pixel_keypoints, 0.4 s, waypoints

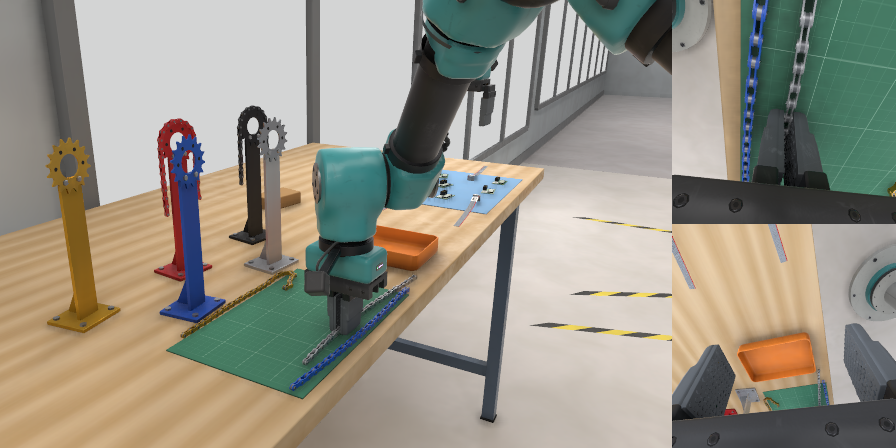R 231 -204 1092, -1 95 32, 84 18 -51, 94. L 12 127 767, -1 95 32, -86 -17 48, 5. Camera 377, 1 -95 -32

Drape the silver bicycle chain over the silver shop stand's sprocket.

R625240500 L509472484501600483514606486
